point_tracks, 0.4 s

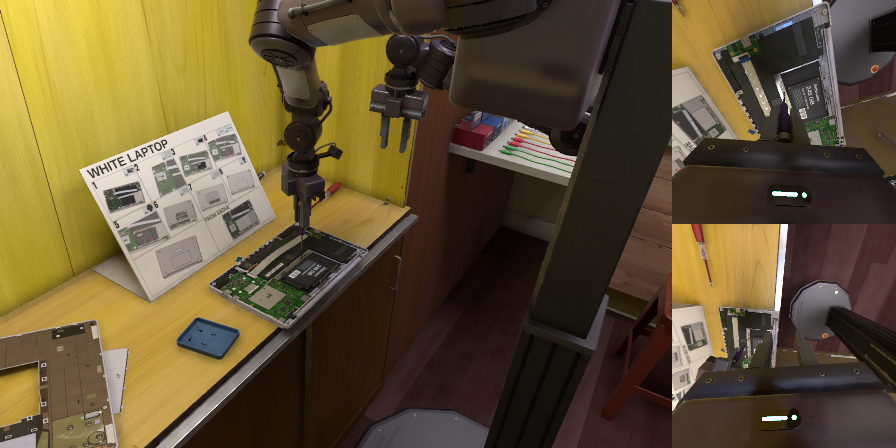R 126 -174 1133, -5 84 54, 92 25 -29, 32. L -77 -11 1169, -5 85 53, 55 47 -70, 15. Base. Camera 1501, 5 -84 -54
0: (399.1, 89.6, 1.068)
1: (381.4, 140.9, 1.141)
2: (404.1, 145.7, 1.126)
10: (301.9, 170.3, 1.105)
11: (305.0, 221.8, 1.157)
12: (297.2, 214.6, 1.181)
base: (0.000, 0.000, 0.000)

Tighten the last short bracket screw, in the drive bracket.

0: (399.2, 89.7, 1.068)
1: (381.6, 141.0, 1.141)
2: (404.3, 145.8, 1.125)
10: (302.4, 170.9, 1.104)
11: (305.7, 219.4, 1.167)
12: (297.0, 218.1, 1.169)
